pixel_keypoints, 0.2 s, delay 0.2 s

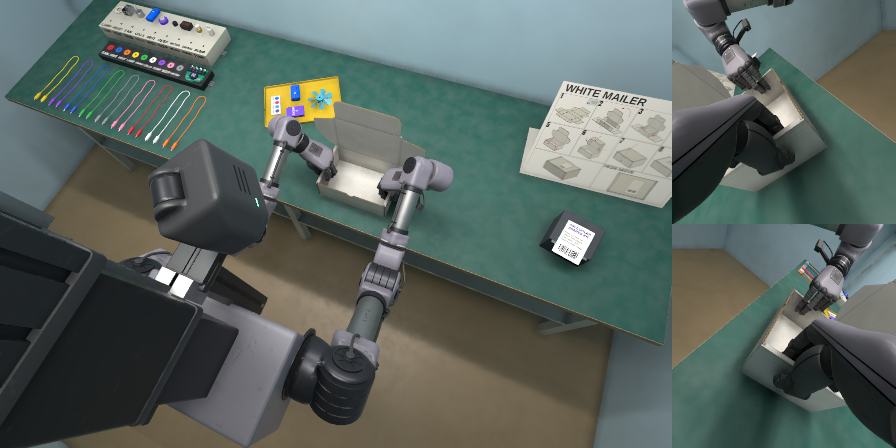R 172 -86 1159, 4 35 93, -91 -38 18, 5, tips 15 37 124, 21 57 125, 5 58 124, -12 43 56, -28 40 51. L -38 -162 1217, 20 41 89, -89 -31 34, 5, tips 15 -37 124, 21 -56 125, 5 -56 125, -12 -43 56, -28 -40 51. Base. Camera 1109, -10 -38 -92

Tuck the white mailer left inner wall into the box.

R556434500555461500551458499t501509498i500496499m500497499r500499500l500500500 L479397499487427498490429501t501490497i500504499m500504498r500500500l500500500 B499499500
